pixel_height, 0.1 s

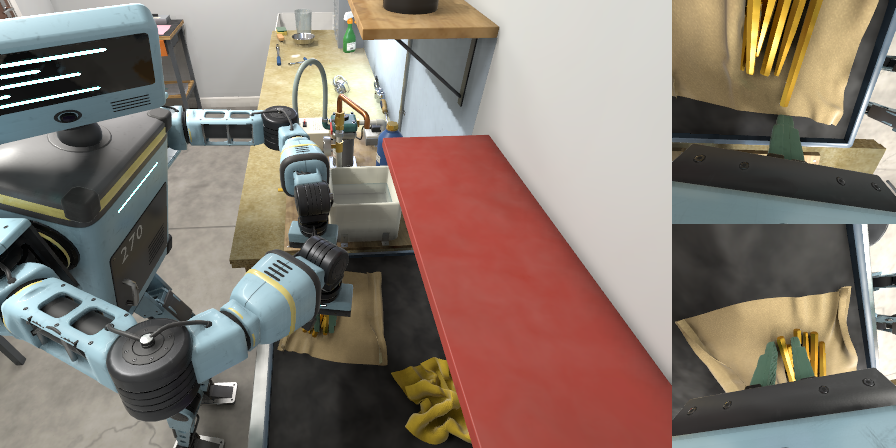R -21 717 469, 0 100 0, -99 0 10, 21. L -51 729 660, 0 100 0, -99 0 12, 0. Base. Camera 746, 0 67 74, 100 0 0

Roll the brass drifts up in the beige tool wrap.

R324325028500500500479 L314264018500500500501 B500500500
